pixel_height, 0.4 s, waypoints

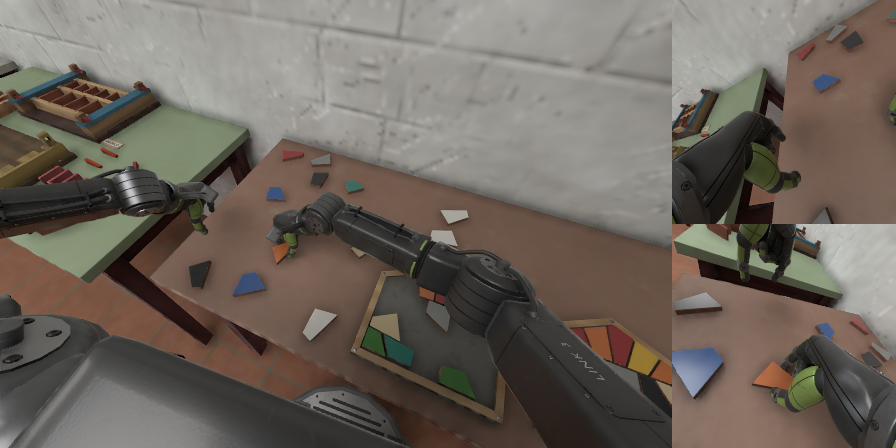R -129 589 384, -19 97 -15, -61 0 79, 17, tips 15 24 125, 15 68 126, 7 44 74, -10 40 65, -22 39 59. L -313 523 425, 0 100 0, 3 0 -100, 34, tips 15 -13 125, 15 -80 125, 6 -43 74, -10 -40 66, -21 -39 60. Base. Camera 605, 0 79 61, 100 0 0

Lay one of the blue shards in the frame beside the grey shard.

R283243032501499500485t501513497i502488497m500500495r500500496l501500497 L207219081500500500501t500500500i500500500m500500500r500500500l500500500 B500500500
